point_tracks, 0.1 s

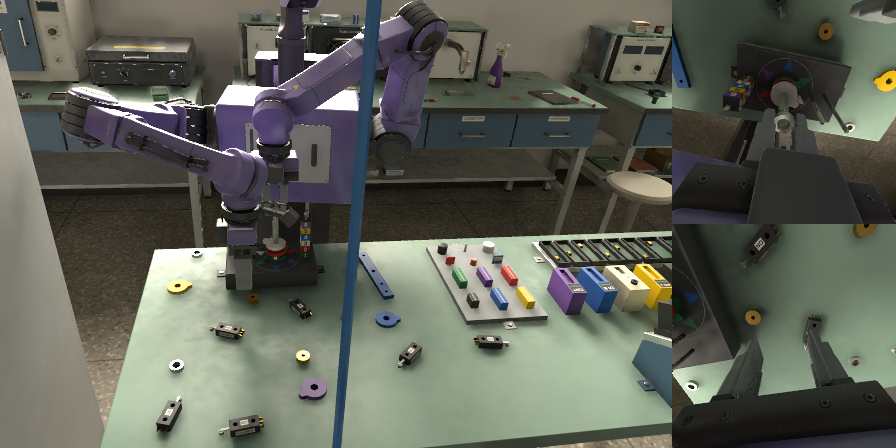R -175 95 980, -5 86 51, 13 51 -85, 52. L -130 -35 1092, -5 86 50, -99 4 -16, 22. Base. Camera 698, 5 -86 -51
0: (241.2, 218.2, 0.920)
1: (244.0, 261.7, 1.011)
2: (243.1, 283.8, 0.950)
10: (273.5, 154.5, 1.032)
11: (264.1, 207.0, 1.089)
12: (284.1, 206.4, 1.096)
base: (0.000, 0.000, 0.000)

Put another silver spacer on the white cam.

0: (241.1, 218.2, 0.919)
1: (244.0, 261.8, 1.011)
2: (243.2, 283.9, 0.949)
10: (273.7, 161.8, 1.040)
11: (269.5, 213.4, 1.099)
12: (278.8, 213.1, 1.102)
